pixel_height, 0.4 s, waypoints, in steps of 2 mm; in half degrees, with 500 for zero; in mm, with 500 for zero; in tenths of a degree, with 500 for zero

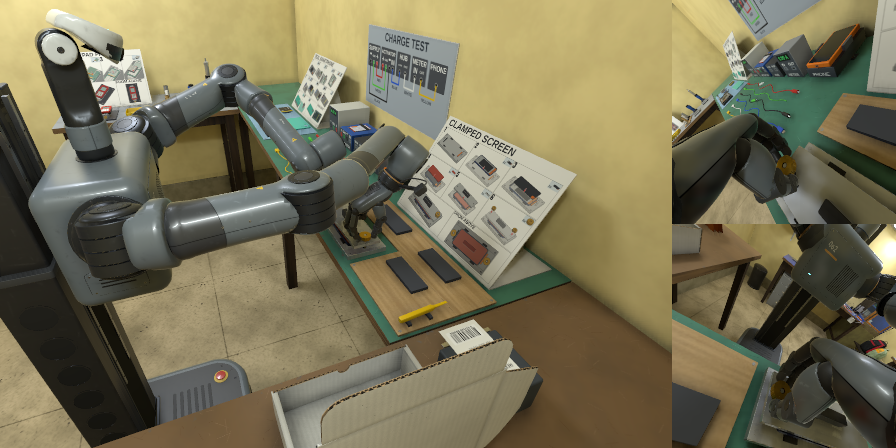R 73 541 780, -1 100 -1, -98 -1 -19, 25, tips 17 24 123, 25 65 125, 6 65 125, -13 40 66. L 0 540 967, 0 100 0, 0 0 -100, 26, tips 17 -25 123, 25 -67 124, 6 -67 125, -13 -40 66. Base. Camera 1398, 0 55 84, 100 0 0

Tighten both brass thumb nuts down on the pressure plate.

R363233429500527499480t501518495i499490497m500490496r500500498 L335197429500527500496t500495500i500500500m500498500r500500500 B500500500
